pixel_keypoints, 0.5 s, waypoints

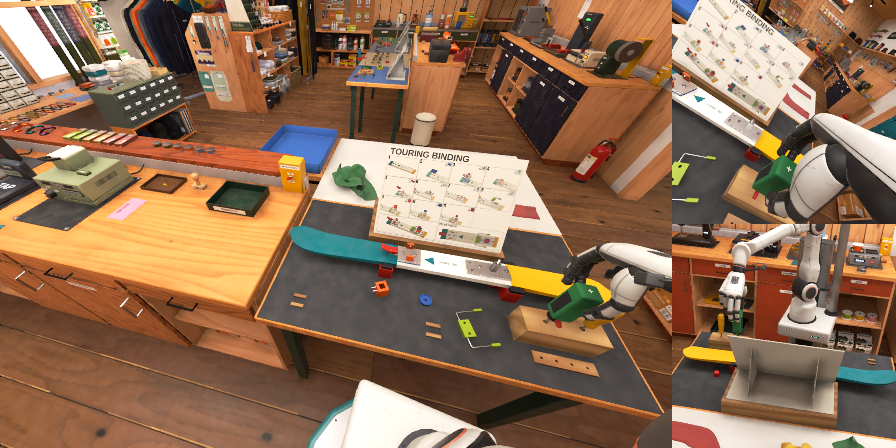R 551 159 540, 0 71 70, 28 -67 69, 62, tips 21 25 177, 34 108 178, 9 108 178, -14 57 94, -30 56 85. Base. Camera 700, 0 -71 -70

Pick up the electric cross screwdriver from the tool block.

R778571542744642534729591538t500500500i500500500m500500500r500500500l500500500 B500500500
